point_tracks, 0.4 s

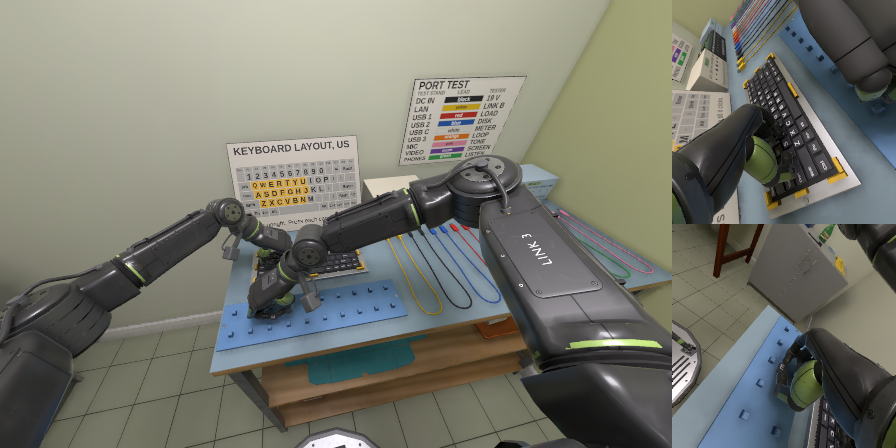R -144 214 521, 0 76 65, -97 15 -18, 4, tips 18 33 107, 18 59 108, 7 45 63, -10 42 57, -22 42 51. L -164 118 653, -9 72 69, -98 7 -20, 14, tips 17 -27 106, 18 -66 105, 7 -44 74, -10 -40 66, -22 -39 60. Base. Camera 516, 0 -77 -64
0: (262.1, 285.1, 0.443)
1: (278.3, 313.7, 0.523)
2: (267.7, 316.1, 0.519)
3: (0.018, 0.033, 0.107)
4: (0.018, 0.059, 0.108)
5: (0.007, 0.045, 0.063)
6: (-0.010, 0.042, 0.057)
7: (-0.022, 0.042, 0.051)
10: (275.0, 235.2, 0.571)
11: (273.0, 264.0, 0.650)
12: (284.8, 262.8, 0.657)
13: (0.017, -0.027, 0.106)
14: (0.018, -0.066, 0.105)
15: (0.007, -0.044, 0.074)
16: (-0.010, -0.040, 0.066)
17: (-0.022, -0.039, 0.060)
base: (0.000, 0.000, 0.000)

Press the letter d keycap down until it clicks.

0: (261.8, 284.5, 0.442)
1: (277.1, 313.6, 0.522)
2: (268.3, 315.6, 0.518)
3: (0.018, 0.038, 0.104)
4: (0.019, 0.052, 0.105)
6: (-0.011, 0.042, 0.057)
7: (-0.021, 0.041, 0.051)
10: (275.1, 238.7, 0.579)
11: (272.3, 267.0, 0.657)
12: (284.7, 265.7, 0.664)
13: (0.017, -0.026, 0.107)
14: (0.017, -0.070, 0.111)
16: (-0.010, -0.041, 0.065)
